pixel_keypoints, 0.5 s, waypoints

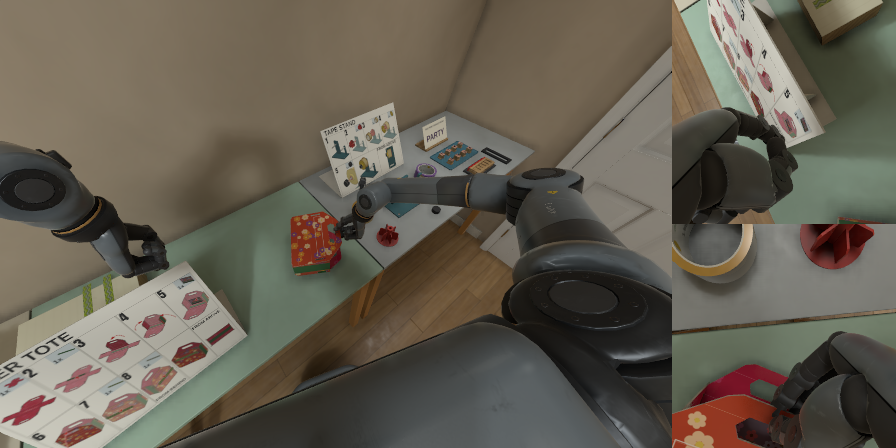R 6 19 793, -81 26 52, 57 54 62, 0, tips 17 43 121, 24 56 124, 6 56 124, -14 43 56. L -313 39 439, 45 2 89, 48 -85 -22, 0, tips 36 -77 94, 30 -110 121, 6 -40 65, -13 -37 60. Base. Head -19 52. Camera 751, 0 -61 -79

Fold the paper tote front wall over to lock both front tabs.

R531497515499506509502511509t503516493i499489495m500489494r500500500 L253535500342520499338537502t500500500i500500499m500500500r500501500 B500500500 E500500
